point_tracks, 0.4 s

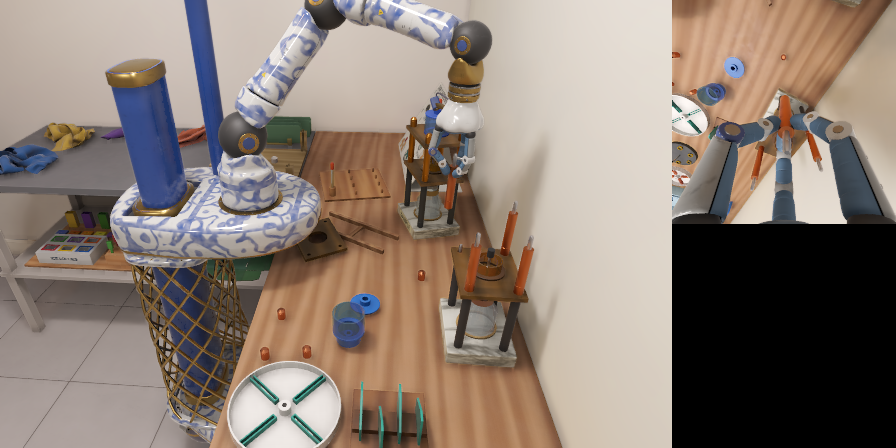R 246 -115 972, 1 85 53, 99 6 -11, 12, tips 0 -13 146, 15 8 146, -10 6 146. Base. Camera 762, -1 -85 -53
0: (460.0, 112.2, 0.909)
1: (444.6, 167.7, 0.974)
2: (459.9, 168.4, 0.970)
3: (0.000, -0.013, 0.146)
4: (0.015, 0.008, 0.146)
5: (-0.010, 0.006, 0.146)
base: (0.000, 0.000, 0.000)

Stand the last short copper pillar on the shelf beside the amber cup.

0: (480.7, 133.0, 0.849)
1: (466.0, 190.8, 0.913)
2: (476.4, 191.3, 0.911)
3: (0.000, 0.000, 0.139)
4: (-0.002, -0.003, 0.135)
5: (0.007, -0.003, 0.135)
